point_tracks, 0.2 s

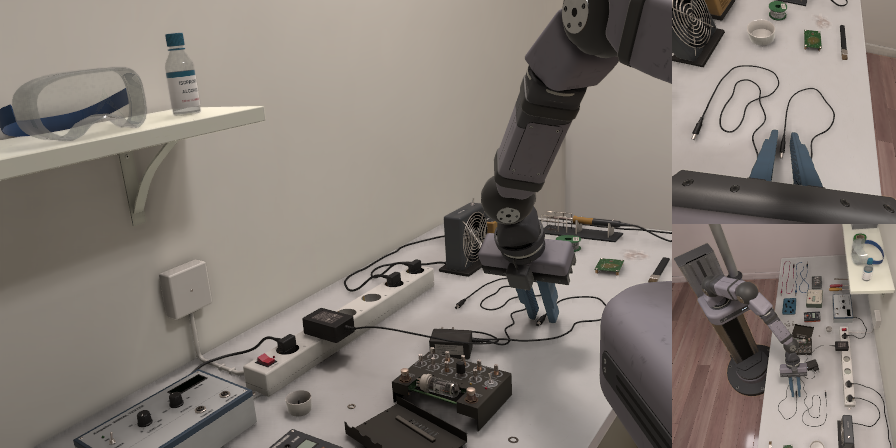R 339 143 1035, 39 65 65, 81 9 -58, 21. Camera 1161, -10 -95 -28
0: (528.0, 265.7, 0.958)
1: (529.6, 308.4, 1.047)
2: (554.5, 312.6, 1.024)

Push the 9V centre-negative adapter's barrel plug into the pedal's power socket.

0: (528.1, 265.7, 0.957)
1: (535.7, 309.4, 1.041)
2: (548.2, 311.5, 1.030)
